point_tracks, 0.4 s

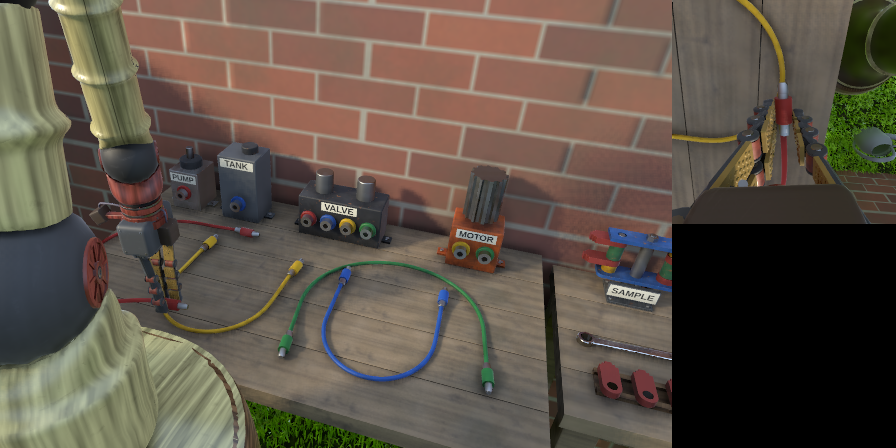R -307 132 913, 1 84 54, -17 53 -83, 18. Base. Camera 693, 4 -84 -54
0: (150.0, 241.4, 0.849)
1: (168.1, 289.8, 0.929)
2: (158.7, 303.6, 0.897)
base: (0.000, 0.000, 0.000)

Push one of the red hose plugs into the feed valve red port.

0: (210.8, 212.0, 0.913)
1: (218.6, 260.3, 0.991)
2: (221.3, 269.2, 0.968)
